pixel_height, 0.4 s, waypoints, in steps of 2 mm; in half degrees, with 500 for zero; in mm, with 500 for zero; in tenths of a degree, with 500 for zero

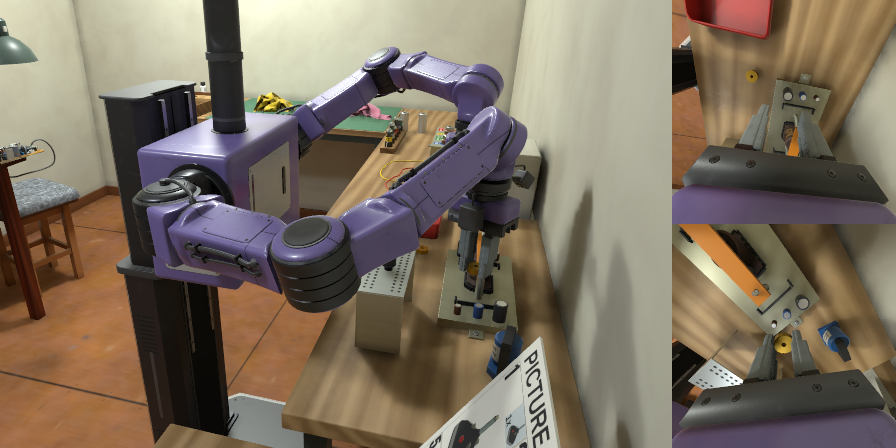R 231 392 723, 1 100 1, 70 0 -71, 24. L 264 360 955, 0 100 0, 97 0 -25, 42. Base. Camera 1329, 1 41 91, 100 -1 0

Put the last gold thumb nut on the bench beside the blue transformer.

R457324438500594501476 L484216484500499499500 B500500500
